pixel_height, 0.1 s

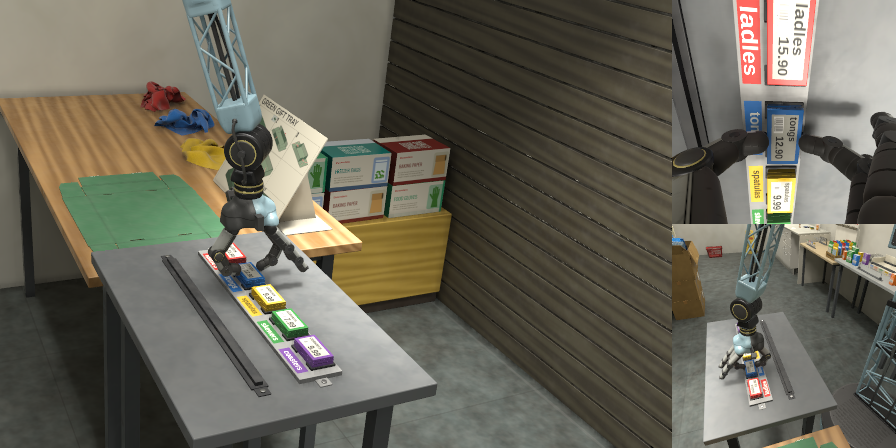R -108 814 1608, 5 100 2, 89 -6 46, 34, tips 0 -30 158, 30 111 167, 0 27 160, -30 112 167. Camera 846, 4 39 92, 100 -10 0

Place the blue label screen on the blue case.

R248270032500500501503t500498500i500500500m500502500r500500499
